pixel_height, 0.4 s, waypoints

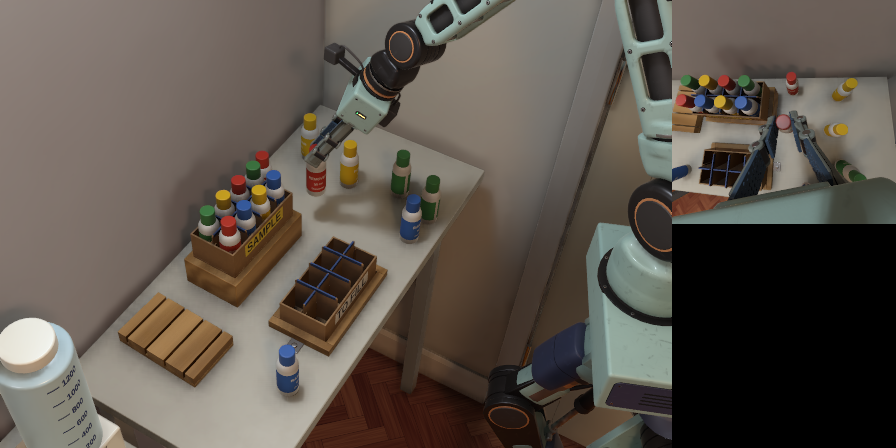R -2 980 1065, -48 87 13, 25 -1 97, 23. Camera 1153, 2 74 68, 100 -3 0

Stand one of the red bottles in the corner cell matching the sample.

R322206189500445500494
